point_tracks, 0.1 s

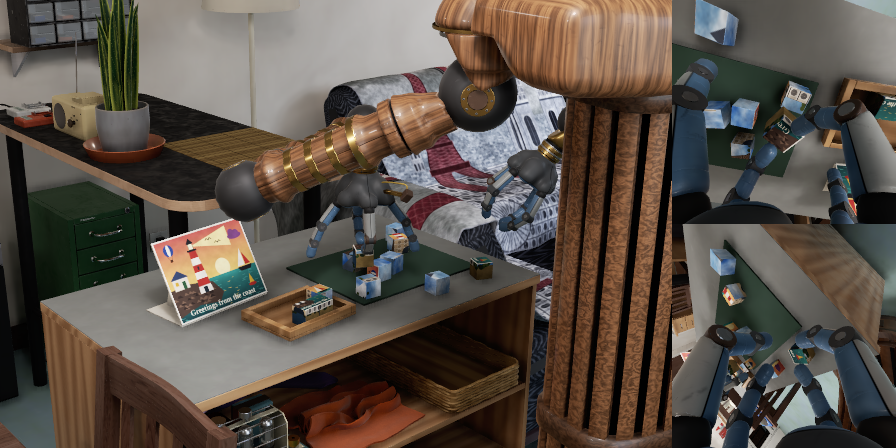R 378 -19 2292, -60 76 26, 45 59 -68, 50, tips 0 -35 178, 35 0 179, 0 35 178, -34 0 178. L 60 54 2150, 0 94 34, 16 34 -93, 33, tips 0 26 163, 116 0 177, 0 -27 163, -116 0 177. Base. Camera 857, 0 -95 -33
0: (528.8, 175.7, 2.261)
1: (487.5, 206.5, 2.316)
2: (504.1, 223.7, 2.269)
3: (0.000, -0.035, 0.178)
4: (0.035, 0.000, 0.179)
5: (0.000, 0.035, 0.178)
6: (-0.034, 0.000, 0.178)
10: (363.0, 195.9, 2.109)
11: (364.6, 251.9, 2.125)
12: (360.0, 243.2, 2.174)
13: (0.000, 0.026, 0.163)
14: (0.116, 0.000, 0.177)
15: (0.000, -0.027, 0.163)
16: (-0.116, 0.000, 0.177)
base: (0.000, 0.000, 0.000)

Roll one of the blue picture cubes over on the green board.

0: (510.7, 175.9, 2.266)
1: (473.2, 211.0, 2.317)
2: (487.0, 223.8, 2.260)
5: (0.000, 0.034, 0.179)
10: (344.4, 203.6, 2.059)
11: (346.8, 259.7, 2.081)
12: (341.0, 253.5, 2.116)
13: (0.000, 0.020, 0.159)
15: (0.000, -0.018, 0.158)
